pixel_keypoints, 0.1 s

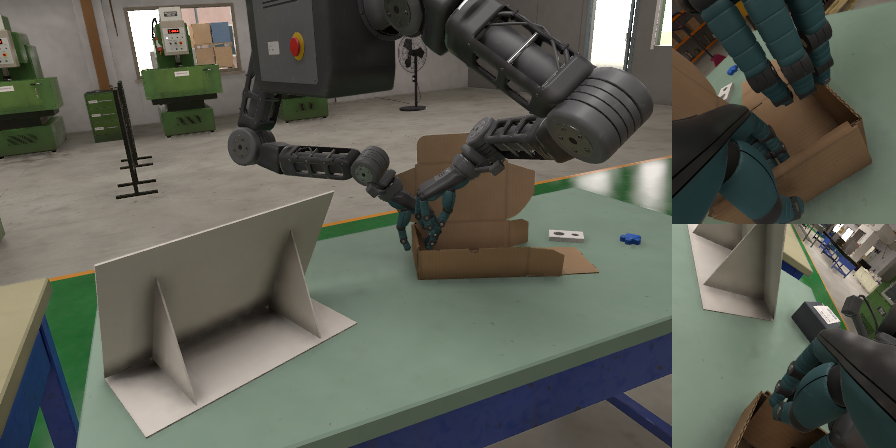R 214 11 1083, 1 92 39, -100 -1 5, 0, tips 13 42 124, 22 51 125, 4 51 125, -13 51 122. L 195 50 1183, 7 94 34, -100 4 8, 33, tips 15 -23 124, 21 -72 125, 4 -72 125, -12 -71 121. Base. Camera 521, -7 -94 -35

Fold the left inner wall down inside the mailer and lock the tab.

R600428500t502502499i499499500m500499500r500500500 L579461502570533502589532502t500496500i500499501m500498500r500504500
